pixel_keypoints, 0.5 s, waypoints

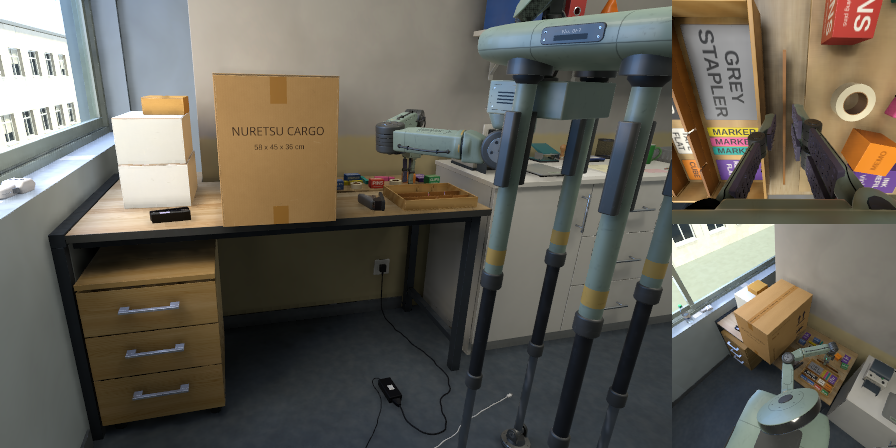R 304 -188 1737, -2 94 33, -25 -33 91, 20. Base. Camera 1194, 2 -94 -33

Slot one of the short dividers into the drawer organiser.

R573399506571443511570441500 B500500500
